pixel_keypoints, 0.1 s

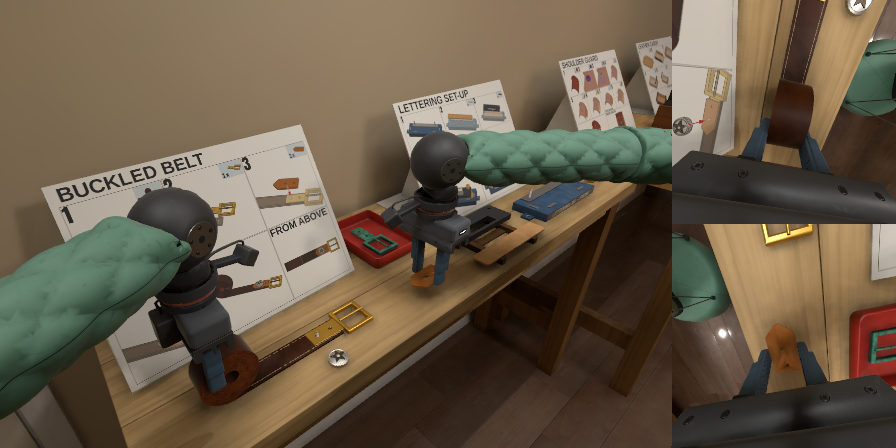R 165 84 704, 3 87 50, -64 -37 68, 37. L -165 187 509, 2 87 49, 62 38 -69, 38. Camera 470, -2 -87 -50

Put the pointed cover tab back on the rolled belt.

R581488474580581494570573459 L354607500376722527369707476
